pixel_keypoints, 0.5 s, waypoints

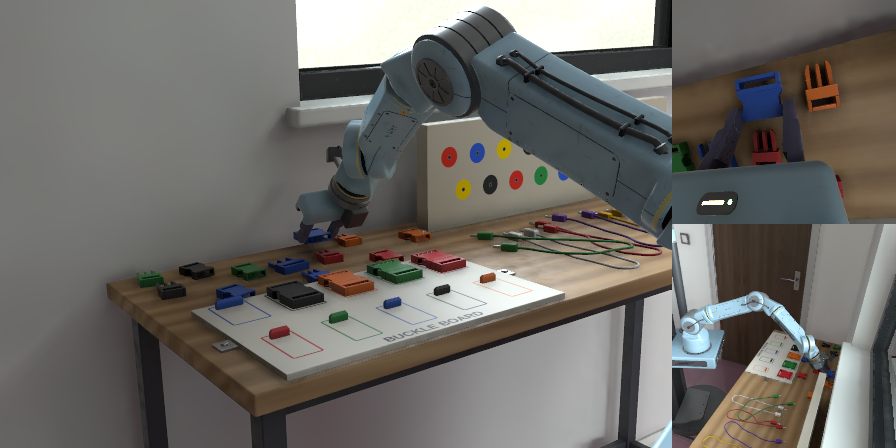R -9 10 1327, -31 62 72, 85 -15 50, 46. Base. Camera 1160, -3 -97 -24

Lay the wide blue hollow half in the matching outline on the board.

R499427415458509421490501420 B500500500
